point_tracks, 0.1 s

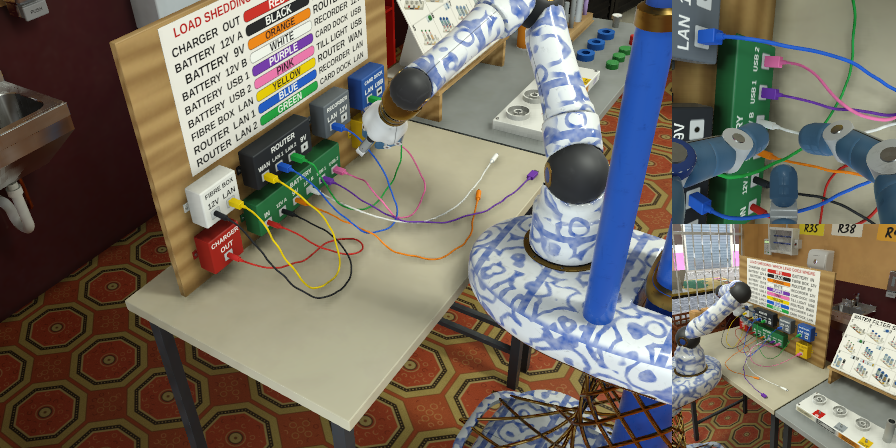R 73 -174 1473, -24 26 94, 35 92 -17, 22, tips 0 -19 147, 16 10 147, -17 9 147. Base. Camera 975, -8 -80 -60
0: (386.9, 117.9, 1.360)
1: (365.8, 131.6, 1.476)
2: (373.0, 149.7, 1.469)
3: (0.000, -0.019, 0.147)
4: (0.016, 0.010, 0.147)
5: (-0.017, 0.009, 0.147)
base: (0.000, 0.000, 0.000)

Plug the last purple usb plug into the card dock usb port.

0: (404.3, 109.2, 1.385)
1: (391.4, 126.8, 1.505)
2: (396.6, 144.3, 1.492)
3: (0.000, -0.020, 0.147)
5: (-0.017, 0.009, 0.146)
